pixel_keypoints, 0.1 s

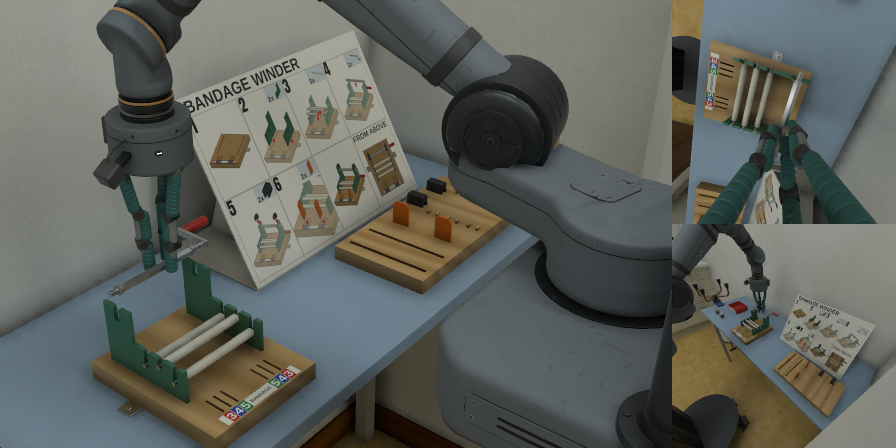R -222 43 1182, -1 87 49, -93 17 -32, 17. Base. Camera 766, 0 -87 -49

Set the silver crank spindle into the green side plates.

R319429502335551500320555504 B500500500
